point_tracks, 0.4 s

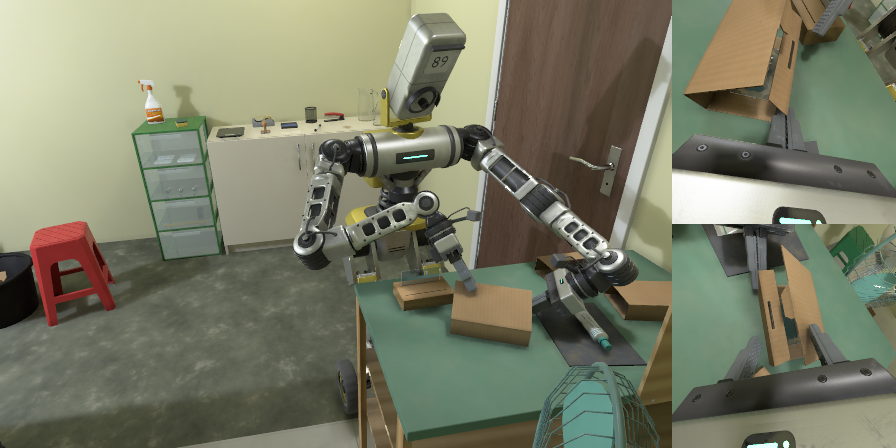R 308 137 974, 47 87 -15, -28 -1 -96, 68. L 428 197 972, -69 53 50, 30 -42 85, 1. Base. Camera 638, -4 -90 -44
0: (443.2, 236.7, 0.992)
1: (469.3, 280.5, 1.016)
2: (470.0, 285.3, 0.932)
10: (573.5, 285.8, 0.912)
11: (522.2, 306.9, 0.981)
12: (522.9, 312.3, 0.964)
base: (0.000, 0.000, 0.000)

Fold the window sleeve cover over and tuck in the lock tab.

0: (443.1, 240.6, 0.998)
1: (469.2, 283.6, 1.024)
2: (469.7, 289.2, 0.940)
10: (573.1, 287.0, 0.913)
11: (522.1, 308.3, 0.981)
12: (522.8, 313.6, 0.964)
